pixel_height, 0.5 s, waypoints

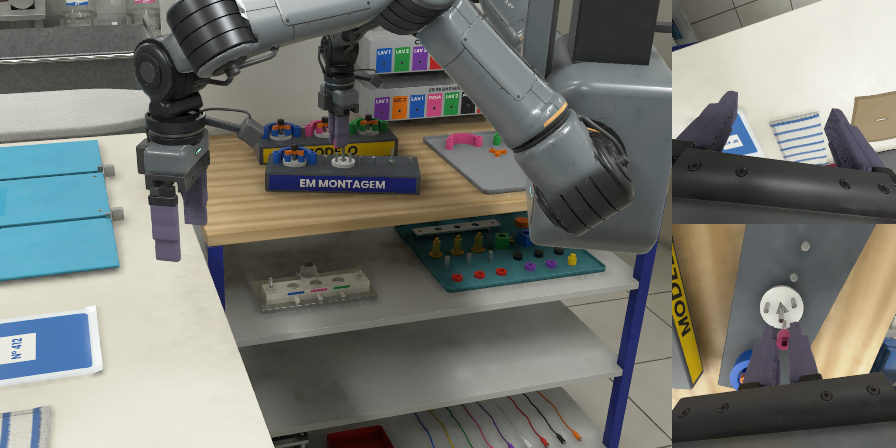R 18 659 1879, 0 100 0, 49 0 -87, 15. L -180 464 972, 0 100 0, -17 0 -99, 94. Base. Camera 770, 1 42 91, 100 -2 0

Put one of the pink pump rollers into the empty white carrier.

R337151082500500500497 L181231306 B500500500
